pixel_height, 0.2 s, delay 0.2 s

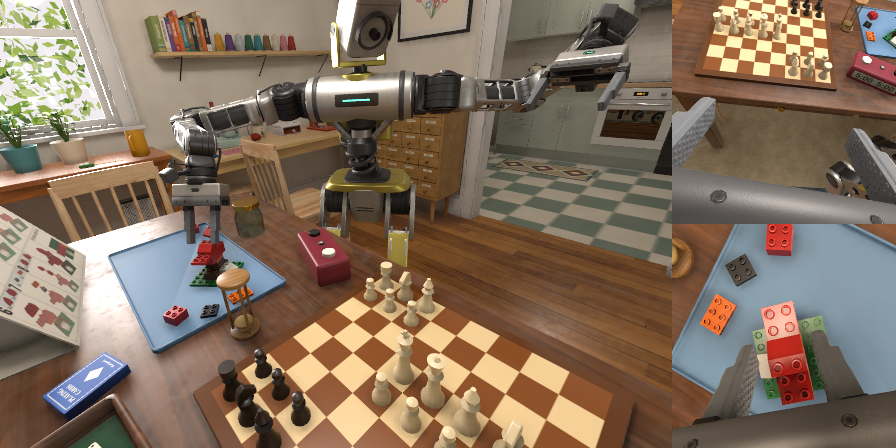R -318 311 606, -4 92 -40, -99 0 11, 46. L 438 76 637, -62 61 -49, -59 5 81, 110. Base. Camera 428, -3 43 90, 100 6 0

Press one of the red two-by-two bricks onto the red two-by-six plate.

R182258109499518500500 L564102352 B500500500
